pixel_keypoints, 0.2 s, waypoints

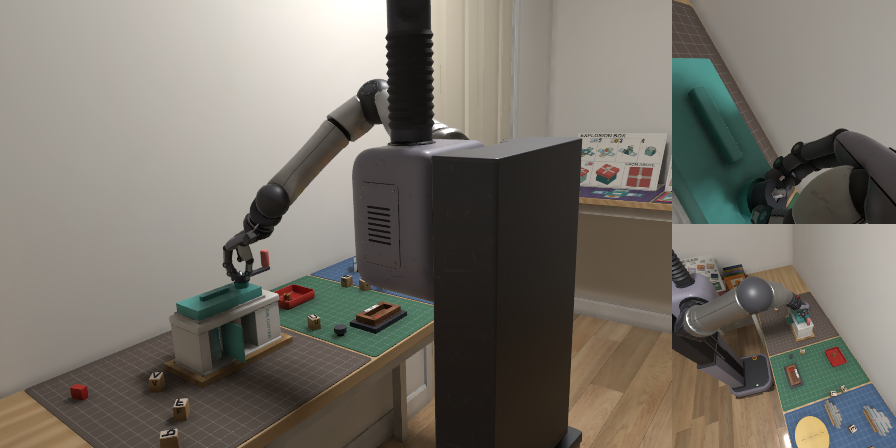R -210 113 1206, 5 95 30, -87 -11 48, 18, tips 13 23 104, 21 53 105, 6 53 105, -8 36 47. Base. Camera 552, -5 -97 -23

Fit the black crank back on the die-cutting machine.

R399499500412578499397574502t500498500i500502500m499502500r500499500 B500500500
